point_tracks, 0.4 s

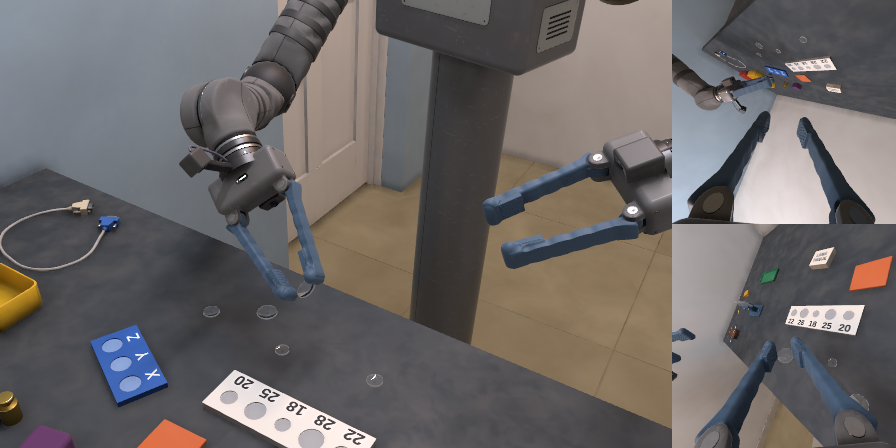R -44 66 759, 43 84 -33, -81 52 27, 23. L 175 7 659, -92 35 16, 15 72 -68, 44. Camera 1389, 0 -84 -55
0: (257.2, 194.8, 0.798)
1: (312.0, 270.6, 0.753)
2: (282.8, 288.9, 0.764)
10: (625.1, 187.2, 0.640)
11: (518.3, 252.9, 0.637)
12: (497.3, 207.5, 0.680)

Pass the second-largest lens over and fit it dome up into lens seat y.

0: (243.0, 182.3, 0.789)
1: (295.9, 256.5, 0.738)
2: (275.8, 275.1, 0.761)
10: (607.5, 187.3, 0.635)
11: (494.2, 242.7, 0.632)
12: (482.8, 212.3, 0.688)
